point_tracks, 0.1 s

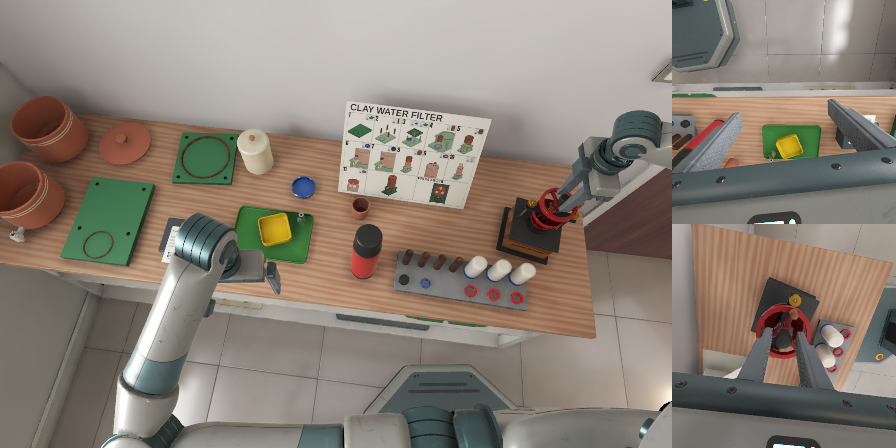R 548 -59 1000, 1 40 92, -10 91 -39, 34. L -190 130 852, 0 40 92, -100 1 0, 128. Base. Camera 1827, 0 -40 -92
0: (592.0, 172.8, 0.890)
1: (562.8, 188.2, 1.010)
2: (565.4, 208.5, 0.989)
10: (228.0, 269.2, 0.742)
11: (205.6, 287.2, 0.852)
12: (278.3, 286.5, 0.852)
base: (0.000, 0.000, 0.000)

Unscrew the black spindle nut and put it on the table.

0: (592.5, 172.8, 0.890)
1: (563.6, 194.5, 1.004)
2: (564.6, 202.0, 0.996)
10: (228.0, 269.1, 0.742)
11: (205.6, 287.2, 0.852)
12: (278.3, 286.4, 0.852)
